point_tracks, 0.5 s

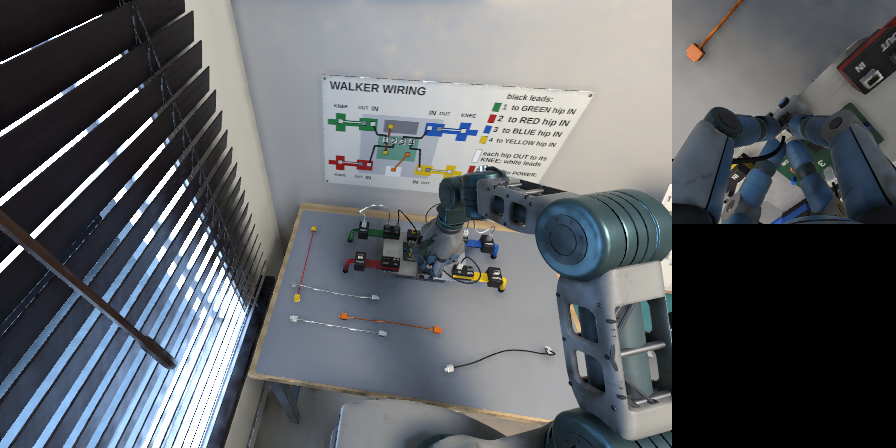R 255 108 838, -1 66 75, 15 -74 65, 14, tips 0 -18 157, 19 0 160, 0 14 158, -9 0 158. Base. Camera 806, 0 -66 -75
0: (442.6, 235.0, 0.748)
1: (431.0, 268.8, 0.827)
2: (430.3, 258.3, 0.849)
3: (0.000, -0.018, 0.157)
4: (0.019, 0.000, 0.160)
5: (0.000, 0.014, 0.158)
6: (-0.009, 0.000, 0.158)
base: (0.000, 0.000, 0.000)

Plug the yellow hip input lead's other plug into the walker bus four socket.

0: (442.2, 235.5, 0.751)
1: (431.2, 269.4, 0.829)
2: (430.5, 259.2, 0.851)
4: (0.016, 0.000, 0.159)
6: (-0.007, 0.000, 0.155)
